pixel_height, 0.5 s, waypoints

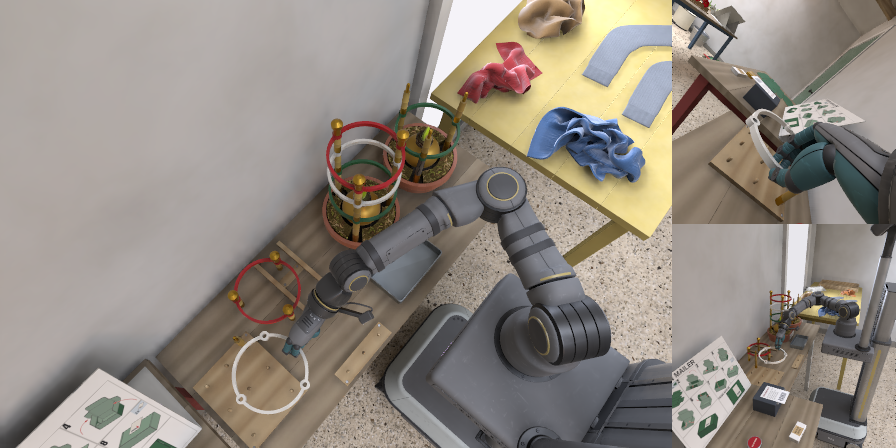R -93 969 130, -22 95 -21, -69 -31 -65, 3, tips 13 32 104, 20 48 105, 6 47 105. Base. Camera 1106, -1 92 39, 100 2 0

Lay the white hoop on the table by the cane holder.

R293359038500490500497t501509497i499496499m500494497 B500500500
